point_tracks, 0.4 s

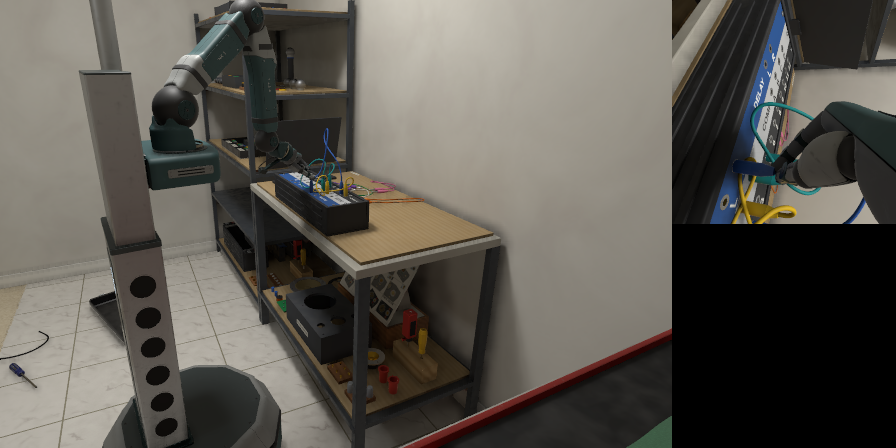R -90 -161 1569, 67 69 29, 3 -42 91, 0, tips 8 51 122, 16 58 124, 6 46 64. Base. Camera 1339, 0 -94 -35
0: (286.0, 152.8, 1.534)
1: (309.3, 178.5, 1.560)
2: (309.8, 176.7, 1.578)
3: (0.008, 0.051, 0.122)
4: (0.016, 0.058, 0.124)
5: (0.006, 0.046, 0.064)
base: (0.000, 0.000, 0.000)

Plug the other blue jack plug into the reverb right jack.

0: (286.7, 154.3, 1.537)
1: (309.5, 180.4, 1.561)
2: (310.0, 178.7, 1.580)
3: (0.016, 0.055, 0.122)
4: (0.017, 0.051, 0.123)
5: (0.007, 0.044, 0.070)
